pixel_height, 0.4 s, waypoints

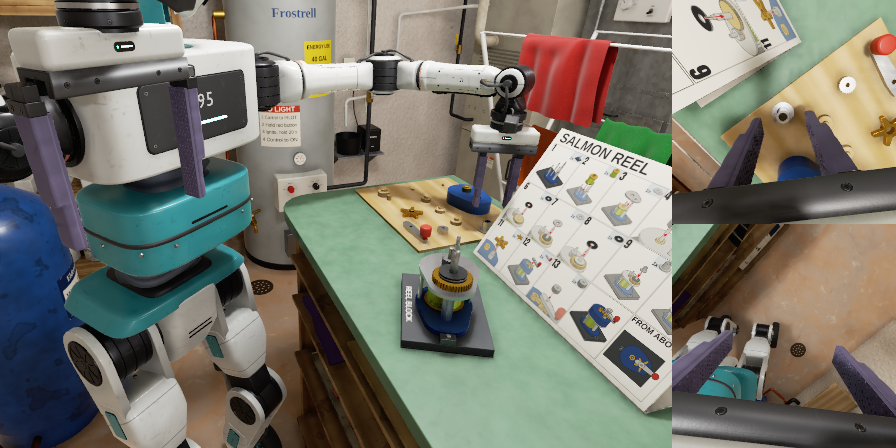R -194 186 398, 0 100 0, -52 0 -85, 128. L 353 392 891, -1 100 0, -99 -1 14, 54. Base. Camera 476, 1 45 89, 100 -1 0

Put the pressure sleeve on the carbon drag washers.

R140206290 L489206068500500499500 B500500500
